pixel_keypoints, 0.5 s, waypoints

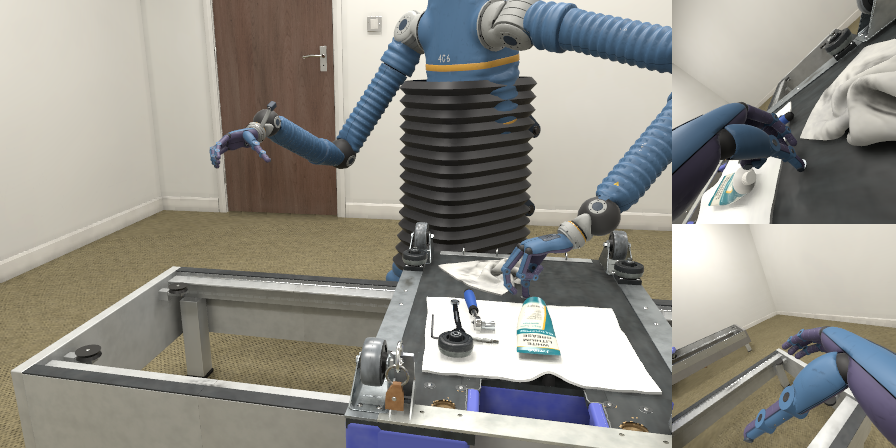R -261 -183 1589, 23 68 -70, -96 1 -30, 116, tips 15 -27 139, 23 111 142, 6 111 142, -11 111 137. L 420 149 1290, -30 93 21, 95 27 18, 20, tips 15 -25 144, 24 -59 142, 6 -59 142, -9 -32 71. Camera 517, -2 -96 -27

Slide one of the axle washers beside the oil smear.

R402365500431402500382401500 L691530484680605489659594499t500500500i500501500m500500500r500500500
